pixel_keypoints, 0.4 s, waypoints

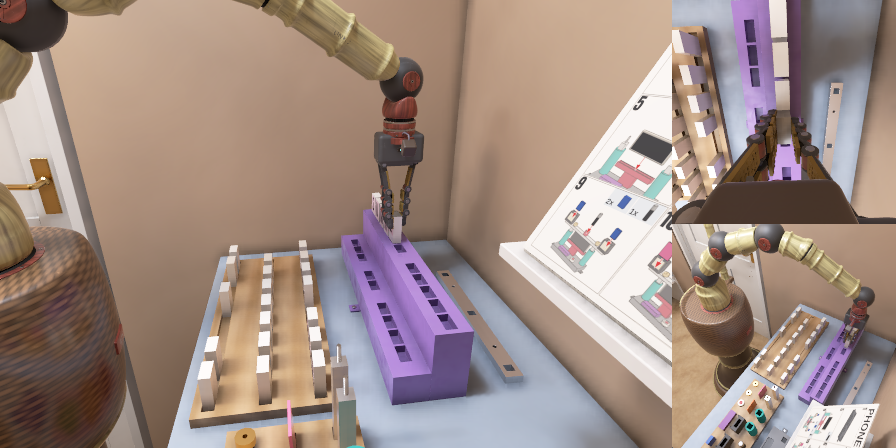R 128 -16 887, 1 92 38, 99 -6 12, 17. Base. Camera 1303, -2 -93 -38

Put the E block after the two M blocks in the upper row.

R560415505551496505564494504
